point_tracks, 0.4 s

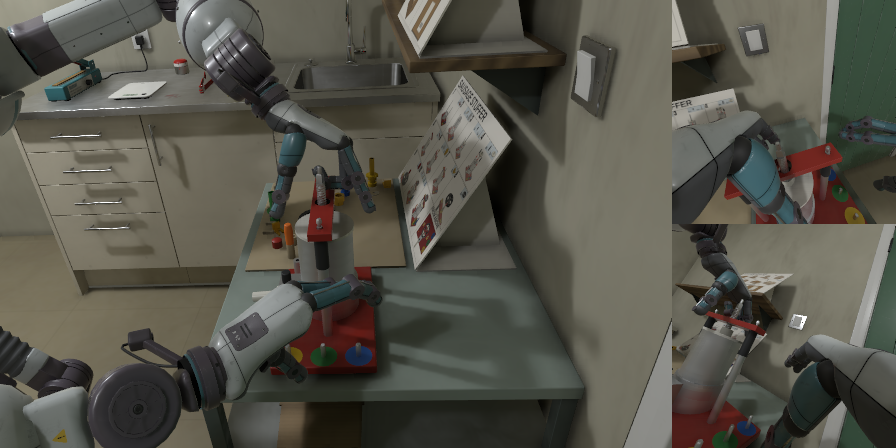R -9 142 641, 59 30 75, 60 -78 -16, 119, tips 21 -14 152, 30 130 154, 6 130 154. L -20 -29 766, 6 99 14, -100 5 3, 86, tips 21 14 152, 22 -130 153, 9 -54 93. Base. Camera 1419, -6 -86 -51
0: (263.9, 317.0, 0.551)
1: (297.0, 370.9, 0.652)
2: (360.8, 291.0, 0.630)
3: (0.021, -0.014, 0.152)
4: (0.030, 0.130, 0.154)
5: (0.006, 0.130, 0.154)
10: (317.2, 126.2, 0.749)
11: (288.5, 206.4, 0.768)
12: (356.0, 202.6, 0.764)
13: (0.021, 0.014, 0.152)
14: (0.022, -0.130, 0.153)
15: (0.009, -0.054, 0.093)
base: (0.000, 0.000, 0.000)

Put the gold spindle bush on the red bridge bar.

0: (263.9, 317.0, 0.551)
1: (297.0, 370.8, 0.652)
2: (360.8, 290.9, 0.630)
5: (0.006, 0.130, 0.155)
10: (329.4, 97.5, 0.803)
11: (303.8, 170.8, 0.829)
12: (354.2, 171.8, 0.812)
13: (0.021, -0.001, 0.153)
14: (0.021, -0.116, 0.154)
